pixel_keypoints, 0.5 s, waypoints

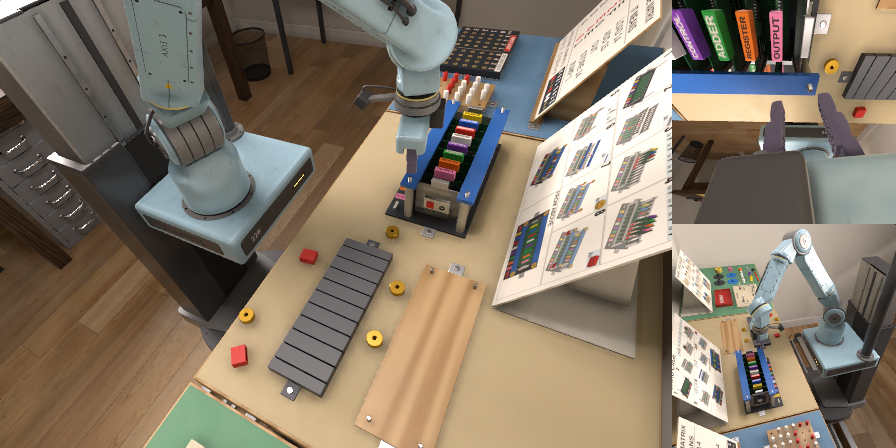R 136 -127 652, 12 64 76, -25 76 -60, 34. Base. Camera 567, -11 -64 -76

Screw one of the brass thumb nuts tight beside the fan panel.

R560322456548405461572427465 B500501500
